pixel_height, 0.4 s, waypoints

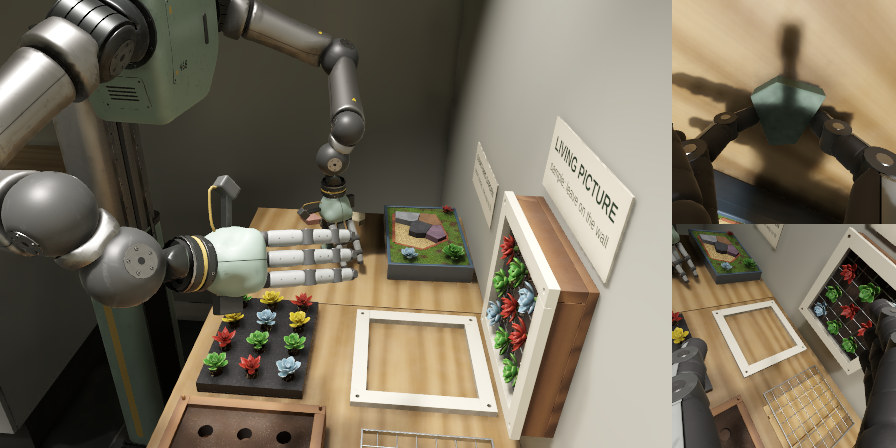R -41 366 559, 68 37 64, 73 -42 -54, 126, tips 0 -75 145, 23 74 147, 0 74 147, -23 74 147. L 3 687 1106, 2 100 -1, -46 2 89, 40, tips 0 30 145, 23 -94 137, 0 -27 146, -23 -90 138. Base. Camera 721, 1 49 87, 100 -1 0

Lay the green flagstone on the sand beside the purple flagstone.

R300258355500500500500 L348230078501549501485t500495499i500502501m500508498r500506504 B500500500
